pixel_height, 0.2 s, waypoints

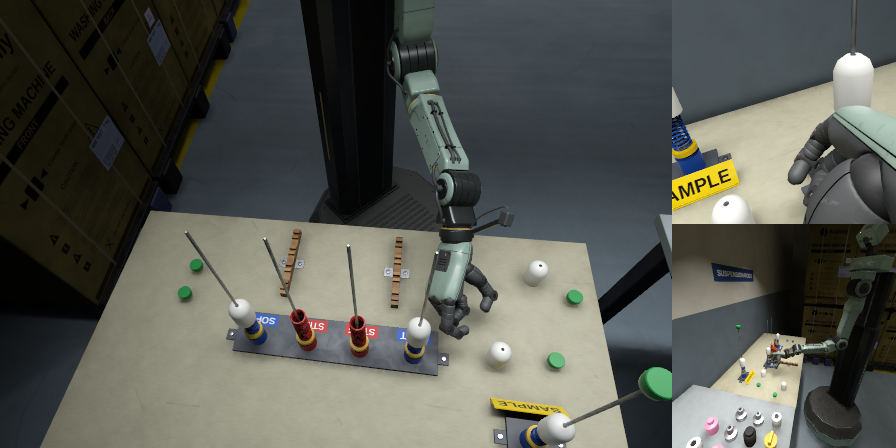R 209 812 301, 47 73 -49, -73 0 -69, 28, tips 22 24 129, 22 89 130, 8 53 89, -13 48 79. Base. Camera 888, -7 83 56, 100 8 0

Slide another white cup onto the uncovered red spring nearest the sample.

R482335060500492499501t499501500i500500500m500500500r500500500 B500500500
